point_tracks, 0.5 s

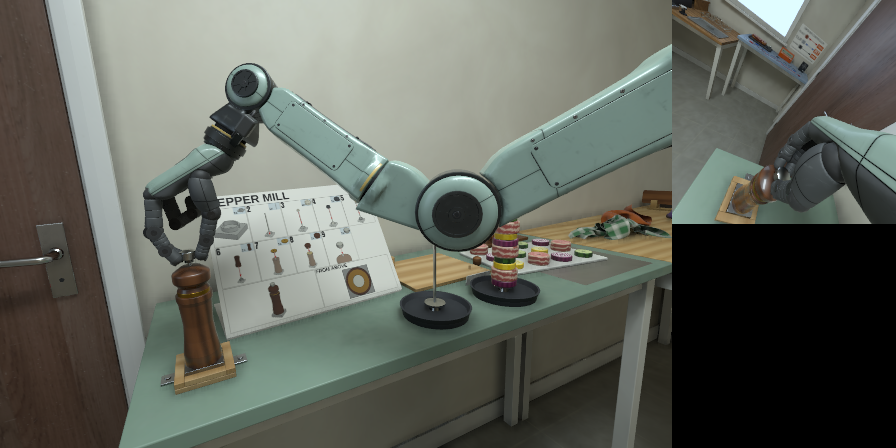R -227 42 502, 6 98 18, -98 9 -17, 16, tips 20 39 148, 30 73 150, 8 74 150, -13 52 68. Base. Camera 325, -6 -98 -19
0: (176.0, 171.3, 0.481)
1: (199.8, 248.7, 0.505)
2: (175.4, 251.2, 0.499)
3: (0.020, 0.039, 0.148)
4: (0.030, 0.073, 0.150)
5: (0.008, 0.074, 0.150)
6: (-0.013, 0.052, 0.068)
base: (0.000, 0.000, 0.000)

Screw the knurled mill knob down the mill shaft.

0: (175.0, 171.5, 0.479)
1: (190.5, 251.2, 0.494)
2: (183.7, 249.6, 0.507)
3: (0.020, 0.053, 0.144)
4: (0.029, 0.067, 0.148)
5: (0.008, 0.066, 0.147)
